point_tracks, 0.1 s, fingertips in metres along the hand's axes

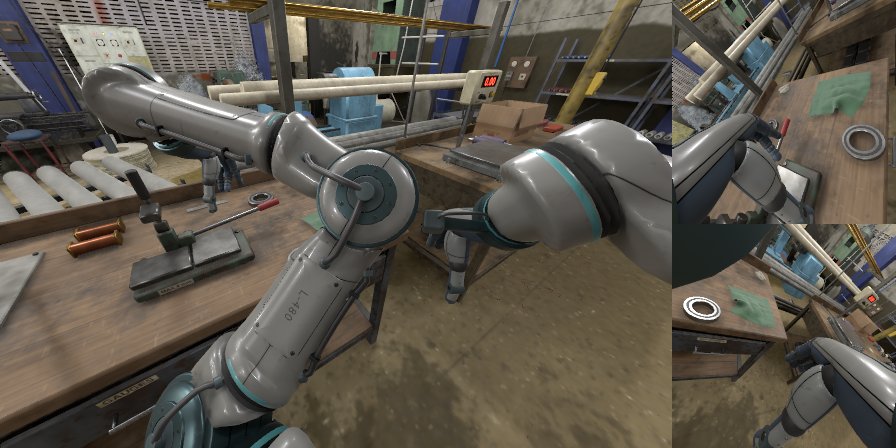R 172 67 366, 0 81 59, 13 -58 80, 93, tips 15 -10 122, 21 103 119, 4 105 123, -13 105 119, -28 101 98. L -240 -69 494, 0 81 59, -13 58 -80, 80, tips 15 10 122, 18 -103 119, 4 -67 118, -13 -71 120, -27 -82 105. Camera 500, 0 -81 -59
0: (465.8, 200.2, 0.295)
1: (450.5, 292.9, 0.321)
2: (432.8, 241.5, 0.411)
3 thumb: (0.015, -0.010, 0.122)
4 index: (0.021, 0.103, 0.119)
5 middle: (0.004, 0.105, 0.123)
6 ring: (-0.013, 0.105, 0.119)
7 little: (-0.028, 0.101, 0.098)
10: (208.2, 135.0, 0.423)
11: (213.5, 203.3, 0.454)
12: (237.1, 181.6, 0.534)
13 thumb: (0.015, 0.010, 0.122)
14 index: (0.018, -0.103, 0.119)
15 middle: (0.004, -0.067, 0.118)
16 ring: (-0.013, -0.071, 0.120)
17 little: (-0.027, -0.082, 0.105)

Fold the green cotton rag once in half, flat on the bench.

0: (465.9, 200.2, 0.295)
1: (450.6, 292.8, 0.321)
2: (432.9, 241.5, 0.411)
10: (208.2, 135.0, 0.423)
11: (215.6, 201.3, 0.460)
12: (235.6, 183.0, 0.528)
14 index: (0.016, -0.103, 0.119)
15 middle: (0.006, -0.037, 0.088)
16 ring: (-0.009, -0.032, 0.082)
17 little: (-0.018, -0.033, 0.073)
